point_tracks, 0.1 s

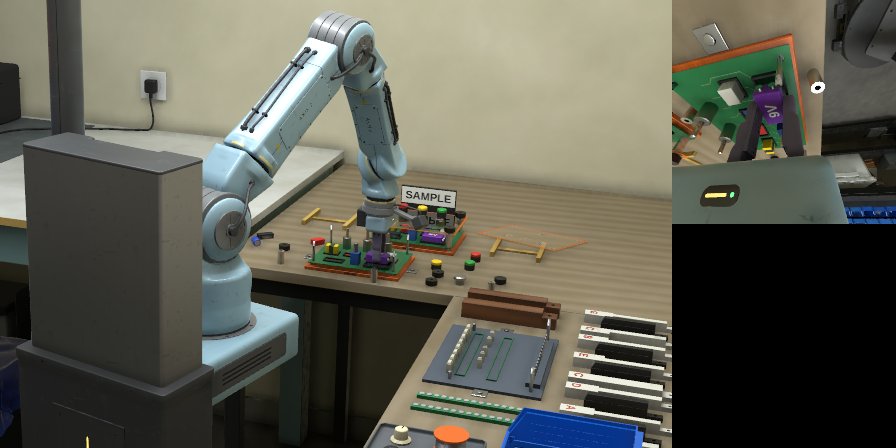R 84 61 2274, -4 95 29, -30 27 -92, 24. Base. Camera 775, 4 -95 -30
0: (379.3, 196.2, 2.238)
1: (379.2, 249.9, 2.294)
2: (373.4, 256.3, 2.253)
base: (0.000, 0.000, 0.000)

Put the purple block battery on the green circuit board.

0: (378.6, 196.7, 2.238)
1: (377.3, 252.2, 2.282)
2: (374.7, 255.1, 2.264)
